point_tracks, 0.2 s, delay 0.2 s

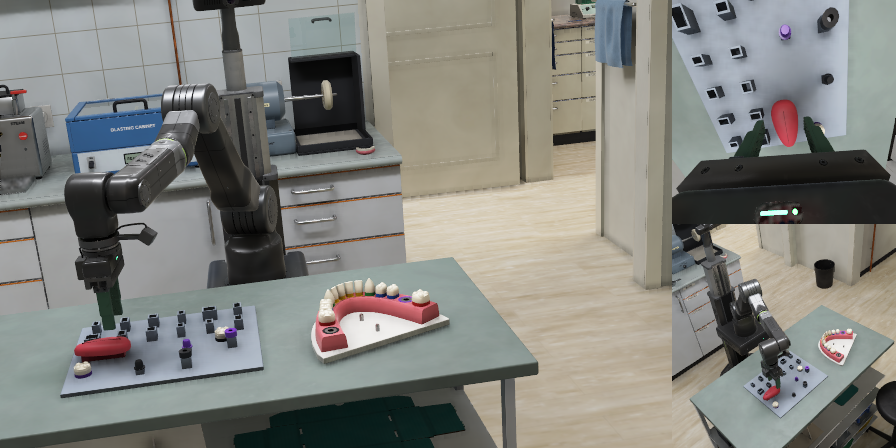R -397 163 1601, 9 95 30, 4 30 -95, 55. Base. Camera 1567, -8 -95 -30
0: (100.5, 251.1, 1.564)
1: (115.6, 306.5, 1.636)
2: (107.3, 323.2, 1.565)
base: (0.000, 0.000, 0.000)

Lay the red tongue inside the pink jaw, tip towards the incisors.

0: (86.3, 265.0, 1.569)
1: (100.6, 319.6, 1.641)
2: (94.4, 336.8, 1.570)
